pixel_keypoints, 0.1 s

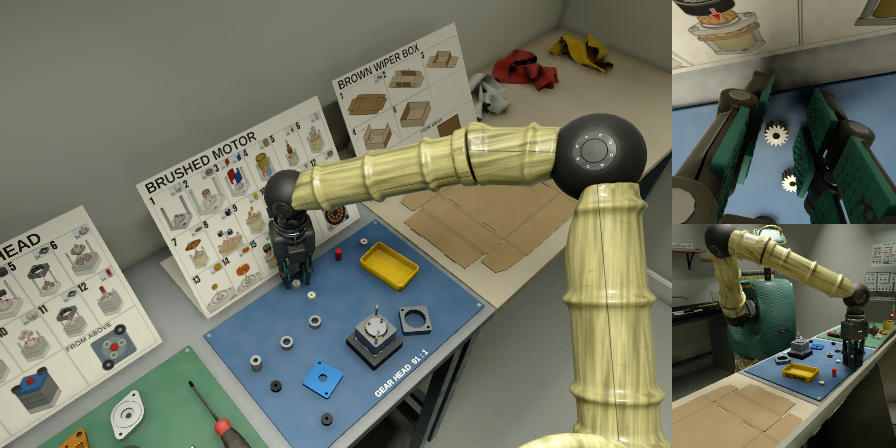R -86 102 1076, -1 67 75, 97 -18 18, 26. Camera 890, 1 -67 -74

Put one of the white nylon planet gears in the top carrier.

R455515500450574501465569499
